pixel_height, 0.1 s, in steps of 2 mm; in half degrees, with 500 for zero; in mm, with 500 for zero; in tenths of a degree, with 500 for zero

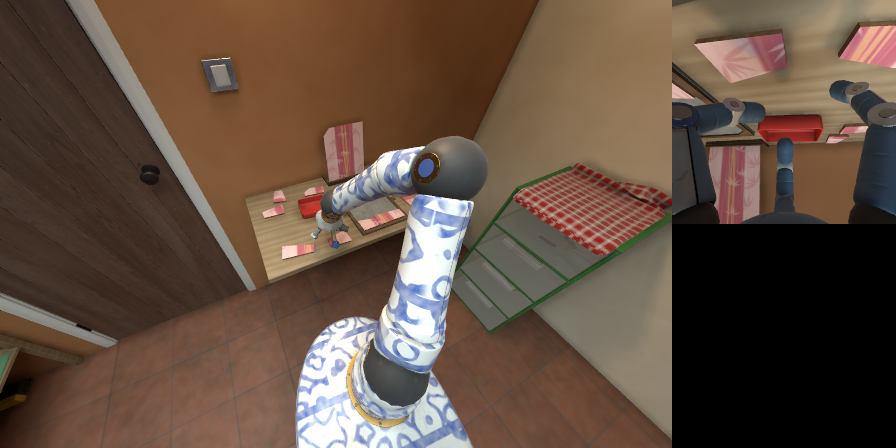R -33 625 560, -11 88 46, -95 -23 21, 60, tips 0 -28 132, 50 29 147, -24 15 133. Base. Camera 1499, 0 74 68, 100 0 0

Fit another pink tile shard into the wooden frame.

R311231431489457483499t500499501i500500500m500500500
